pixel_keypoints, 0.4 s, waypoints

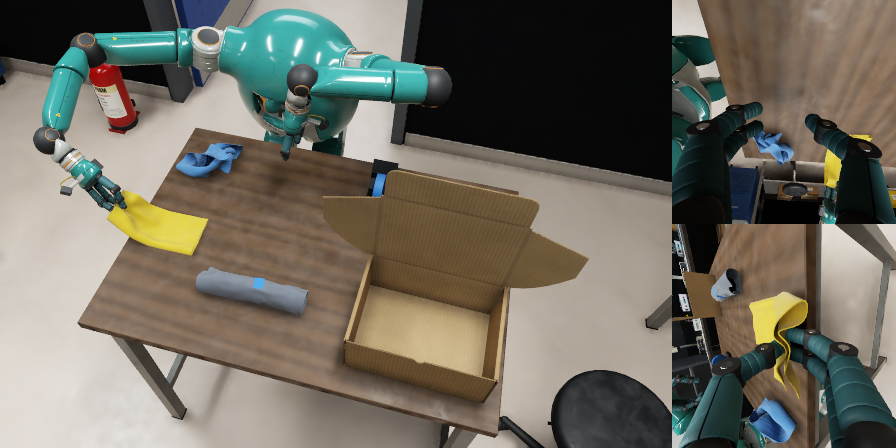R -566 -49 1425, 67 69 26, -61 32 72, 0, tips 0 -5 142, 12 10 146, -12 9 144. L -120 -203 1410, -19 51 84, -27 79 -55, 47, tips 0 32 146, 12 -31 147, -12 -31 147. Base. Camera 1184, 1 -60 -80

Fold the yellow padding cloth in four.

R251415486286466494284469493t500517490i500483492m500485493 L459336500449399498457368501t500500500i500500500m500500500
